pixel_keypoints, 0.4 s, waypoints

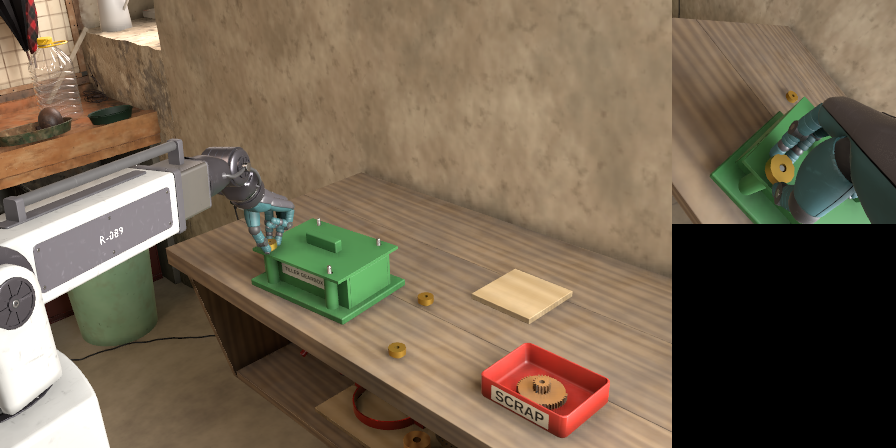R -130 36 1472, 7 90 43, 51 -41 76, 18, tips 6 30 120, 25 62 122, 7 66 123, -8 28 65, -17 31 56. Base. Camera 743, -7 -90 -42

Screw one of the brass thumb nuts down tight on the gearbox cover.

R425441500428530504437523495t521534482i496483494m498480491r500501498l500500500 B500500500
